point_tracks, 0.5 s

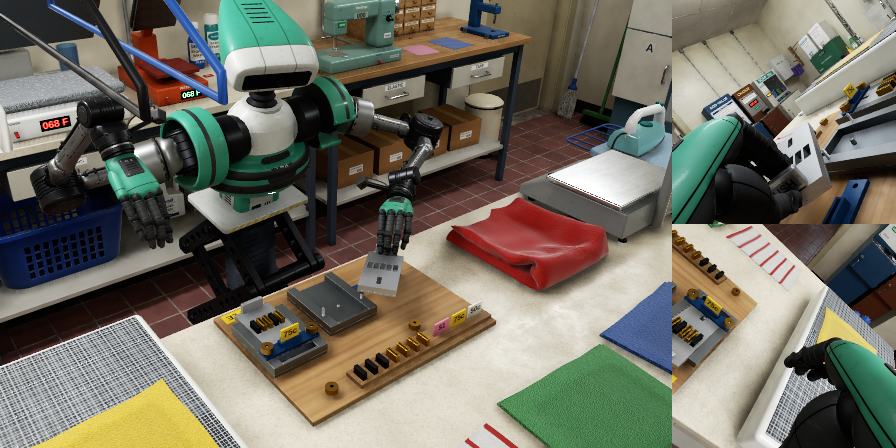R -344 3 1214, -2 87 49, 67 38 -64, 96, tips 15 -12 123, 21 106 124, 4 106 125, -13 107 122, -28 104 102. L 108 56 1482, -15 98 -17, 17 19 97, 8, tips 15 -35 125, 20 -58 126, 5 -58 125, -12 -59 122, -28 -53 109. Base. Camera 870, 2 -87 -49
0: (140.8, 165.5, 1.155)
1: (134.2, 213.2, 1.251)
2: (164.9, 237.1, 1.177)
3: (0.015, -0.012, 0.123)
4: (0.021, 0.106, 0.124)
5: (0.004, 0.106, 0.125)
6: (-0.013, 0.107, 0.122)
7: (-0.028, 0.104, 0.102)
10: (389.9, 196.4, 1.501)
11: (383.3, 248.9, 1.495)
12: (382.1, 247.0, 1.468)
13: (0.015, -0.035, 0.125)
14: (0.020, -0.058, 0.126)
15: (0.005, -0.058, 0.125)
16: (-0.012, -0.059, 0.122)
17: (-0.028, -0.053, 0.109)
base: (0.000, 0.000, 0.000)

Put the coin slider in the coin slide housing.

0: (140.6, 165.2, 1.155)
1: (134.1, 213.0, 1.251)
2: (164.7, 236.8, 1.177)
10: (344.2, 196.6, 1.496)
11: (347.3, 249.3, 1.483)
12: (348.4, 247.8, 1.463)
13: (0.018, -0.059, 0.115)
14: (0.020, -0.042, 0.120)
15: (0.005, -0.052, 0.123)
16: (-0.012, -0.057, 0.121)
